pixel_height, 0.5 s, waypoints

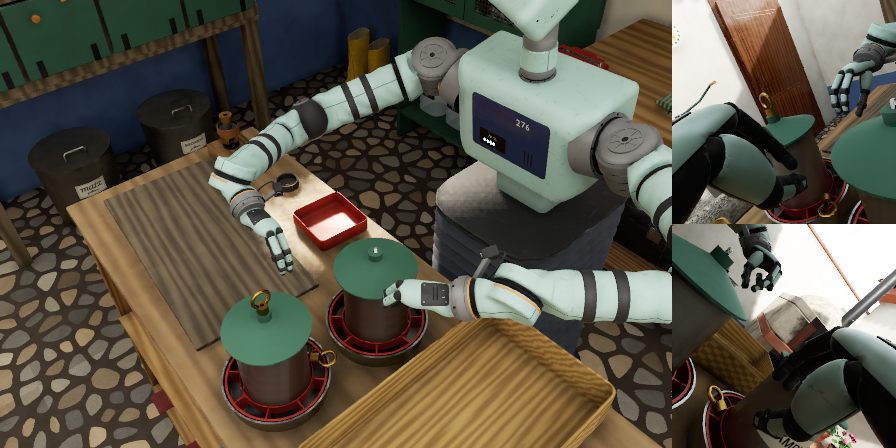R -137 774 752, 27 82 -50, 39 -57 -73, 30, tips 13 18 105, 18 60 105, 3 61 105. L 52 730 620, -44 80 41, 89 43 12, 0, tips 13 -30 103, 13 -48 104, 6 -37 62. Base. Camera 936, -4 67 74, 100 5 0

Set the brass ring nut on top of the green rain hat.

R282264162500500500499t500499500i500500500m500500500 L379328178456534501505t499503501i499496501m500500500 B500500500
